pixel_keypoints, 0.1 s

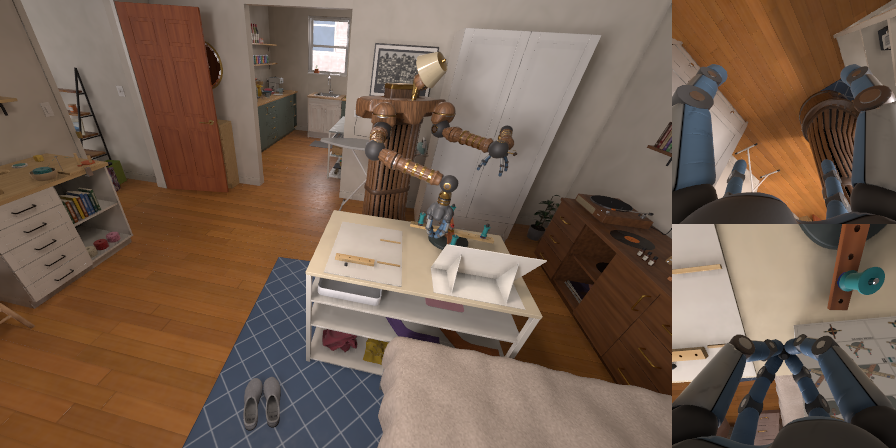R 514 50 1465, -6 85 53, 46 49 -74, 11, tips 0 -15 177, 15 0 178, 0 16 178, -15 0 178. L 1202 -424 2152, -6 85 53, 6 53 -84, 195, tips 0 110 179, 110 0 179, 0 -110 179, -110 0 179. Base. Camera 1790, 6 -85 -53

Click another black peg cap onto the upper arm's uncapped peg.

R611478506604507502607509510t500518489i473500482m500474482r526500482 L660394500662424500647409500 B500500500
